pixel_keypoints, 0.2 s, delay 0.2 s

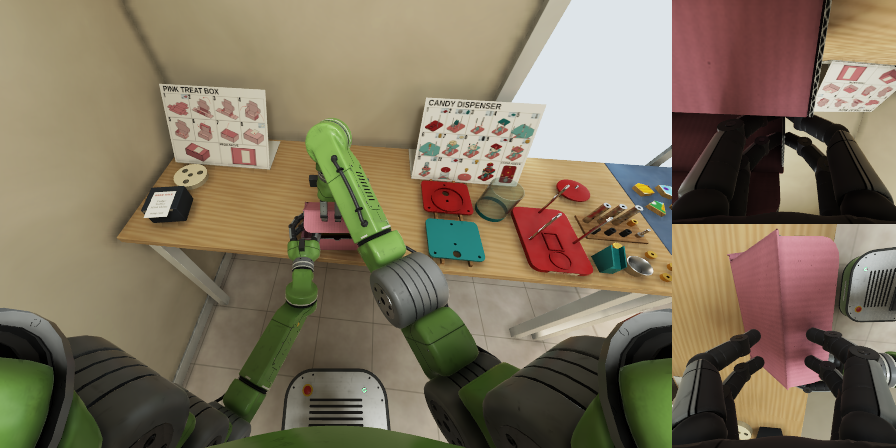R -10 -51 721, 1 44 90, -5 90 -44, 50, tips 18 -33 146, 18 33 146, -18 33 146, -18 -33 147. L -95 -11 798, -3 -79 62, -100 5 1, 0, tips 19 6 146, 18 -7 146, -18 -7 146, -18 6 146. Base. Head 0 55. Camera 1606, 0 -57 -82

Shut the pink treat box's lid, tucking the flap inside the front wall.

R493448531494472521494499521t500500500i500500500m500500500r500500500 L467542500466494500472493500t500501500i500499500m500499500r500501500 B500500500
